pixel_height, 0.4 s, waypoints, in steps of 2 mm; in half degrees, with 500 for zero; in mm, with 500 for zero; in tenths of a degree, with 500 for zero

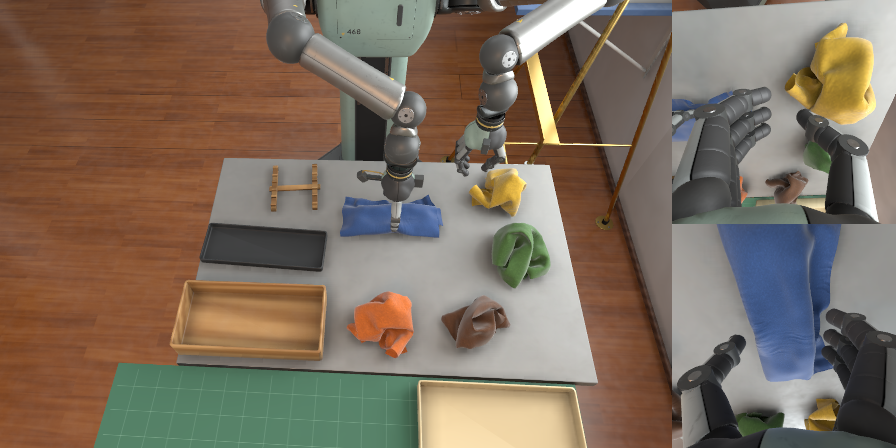R 111 1032 708, 0 100 0, 9 0 100, 87, tips 0 -53 145, 23 52 146, 0 52 146, -23 52 147. L 310 960 783, 1 100 0, 98 -1 -19, 27, tips 0 23 144, 23 -22 146, 0 -22 146, -23 -22 146. Base. Camera 1870, -3 84 54, 100 4 0

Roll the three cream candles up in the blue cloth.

R385199425500528500489t500506500i500493500m500493500r500494500 L469165452500497500501t500500500i500500500m500500500r500500500
